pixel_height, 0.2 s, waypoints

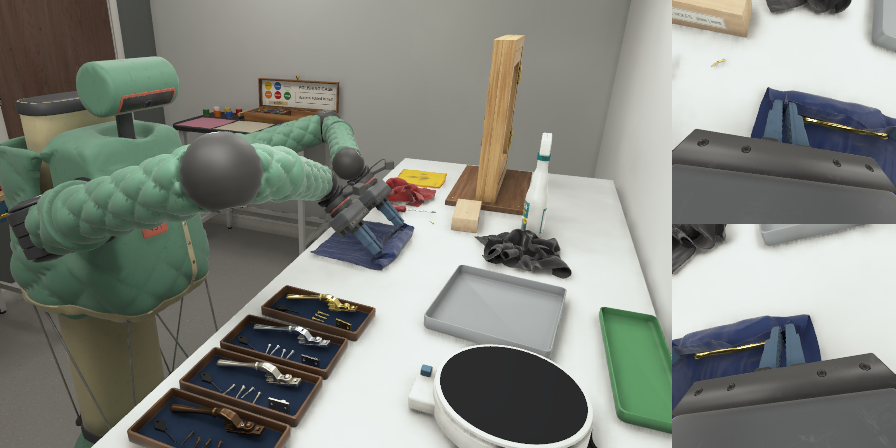R 98 521 1097, 66 70 -28, -40 0 -92, 7. L 171 522 1264, 66 70 -28, -40 0 -92, 7. Base. Camera 558, 0 39 92, 100 0 0

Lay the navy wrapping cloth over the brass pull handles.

R374246037500500500515 L397221035500500500515 B500500500
